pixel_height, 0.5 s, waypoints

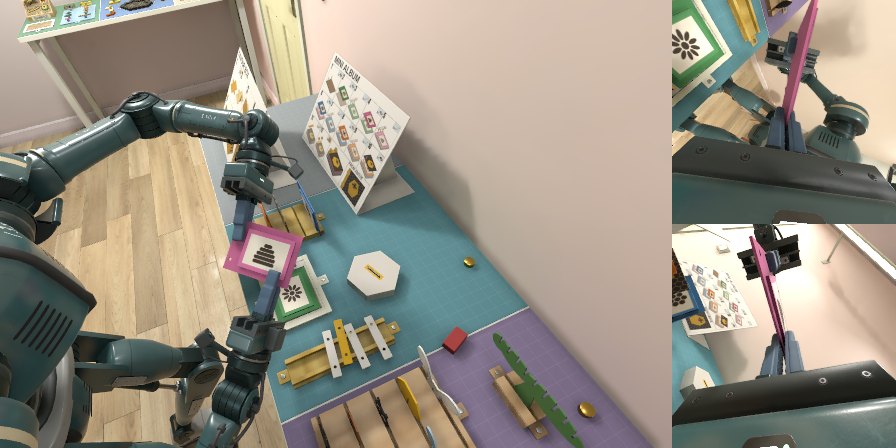R -144 524 342, 33 -50 80, -19 -87 -46, 6. L -212 499 420, -16 50 -85, -20 -86 -47, 2. Base. Camera 711, -5 75 66, 100 7 0

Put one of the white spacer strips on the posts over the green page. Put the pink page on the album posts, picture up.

R274277187500500500499 L239234212499500501524 B500500500
